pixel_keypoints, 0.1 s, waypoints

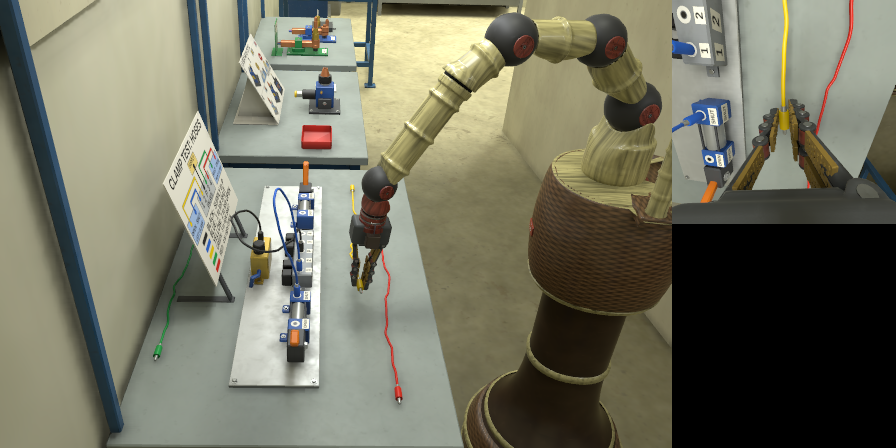R 61 138 1522, -14 83 55, 98 5 18, 14. Base. Camera 1880, 3 -84 -54

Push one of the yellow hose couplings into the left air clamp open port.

R538528460512568473519567476 B500500500
